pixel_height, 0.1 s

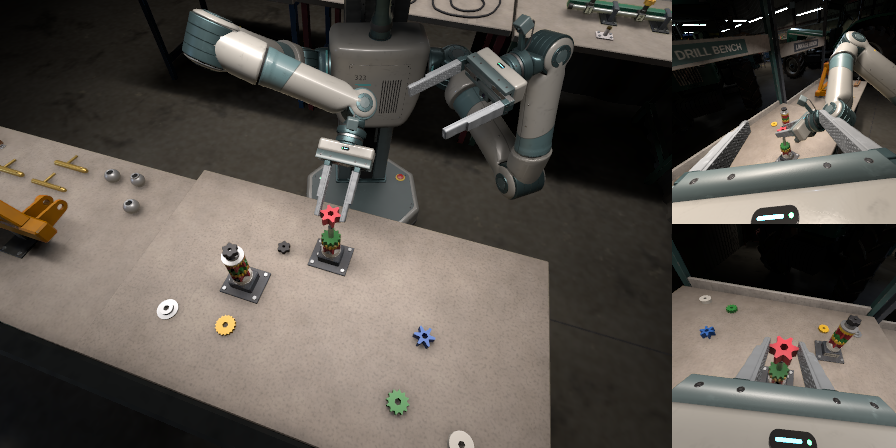R -10 664 476, -25 56 -79, -95 0 30, 50. L 192 452 584, -90 26 -36, -37 -1 93, 128. Base. Camera 872, 0 83 56, 100 0 0

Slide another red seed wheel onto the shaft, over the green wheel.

R330216198500500500494 L430108420500500500500 B500500500
